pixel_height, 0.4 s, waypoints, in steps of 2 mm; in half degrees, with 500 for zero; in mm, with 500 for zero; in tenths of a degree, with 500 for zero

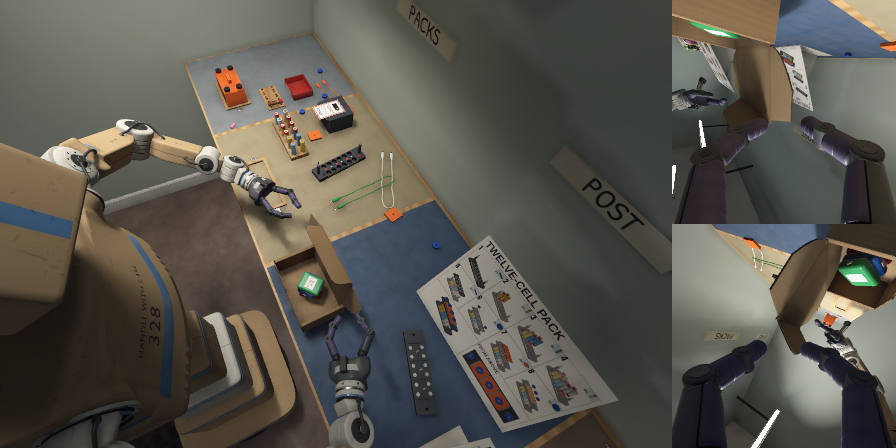R 53 796 202, 1 25 97, -91 40 -9, 32, tips 0 -25 146, 0 24 147. L -107 860 548, 83 13 -54, 51 20 84, 31, tips 0 24 146, 0 -23 146. Base. Camera 1869, 3 86 50, 100 -3 0

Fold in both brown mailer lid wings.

R354333522513516562501t500500500i500501500 L296213503502502494501t500500500i500500500 B500500500
